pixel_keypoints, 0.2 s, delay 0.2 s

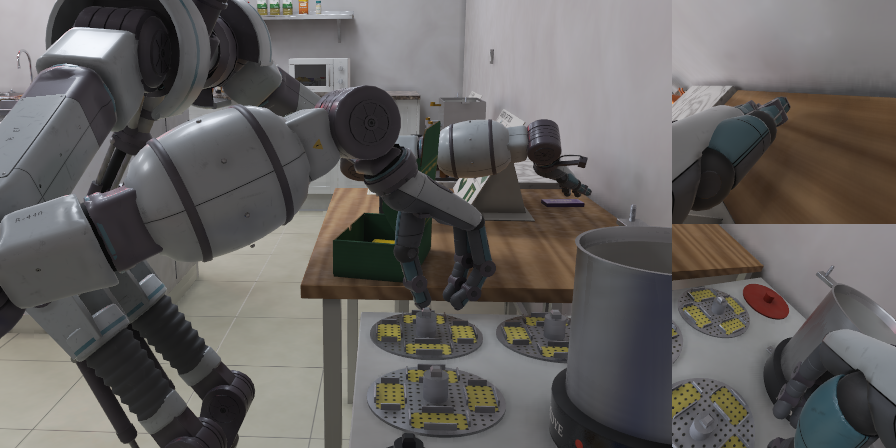R 131 87 858, 1 97 25, 97 -8 24, 21, tips 21 37 153, 30 78 154, 6 79 154. L 589 -24 1785, 2 93 36, -56 31 -77, 35, tips 72 -128 92, 38 -177 119, 6 -190 126. Base. Camera 492, -1 -97 -25

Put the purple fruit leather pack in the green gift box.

R603464500588602501614598499t500500500i500500500m500500500 L726426521723494524724480529t500500500i500500500m500501500 B500500500
